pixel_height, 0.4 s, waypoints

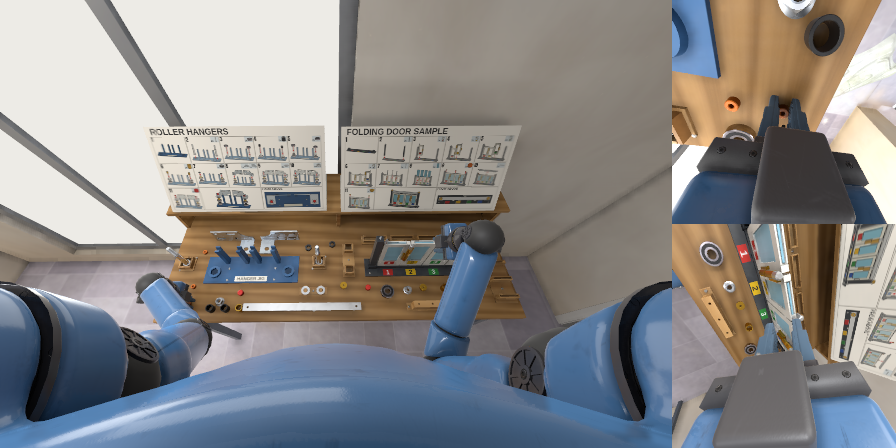R 317 663 340, 0 92 39, -1 -39 92, 24. L -560 943 231, 0 100 0, 1 0 -100, 17. Base. Head 0 58. Camera 956, 0 85 53, 100 0 0

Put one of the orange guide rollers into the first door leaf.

R438244294 L180298082500500500483 B500500500
